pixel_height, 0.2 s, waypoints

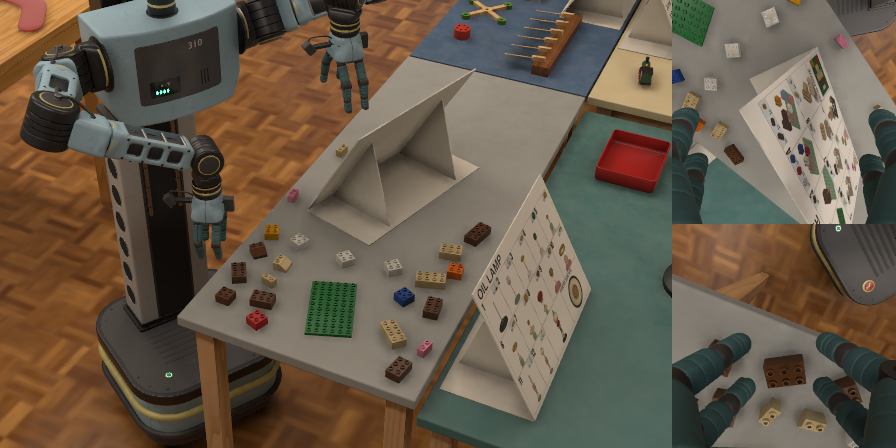R -247 1341 1662, 1 100 -1, 5 1 100, 44, tips 19 -30 131, 19 30 131, -19 30 131, -19 -30 131. L 28 1070 1840, 0 100 0, -39 0 92, 112, tips 19 66 131, 19 -66 131, -19 -66 131, -19 66 131. Base. Camera 1429, 1 61 79, 100 -1 0

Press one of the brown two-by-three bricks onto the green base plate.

R211243087500500500501t500500500i500501500m500501500r500499500 L343089358 B622606386
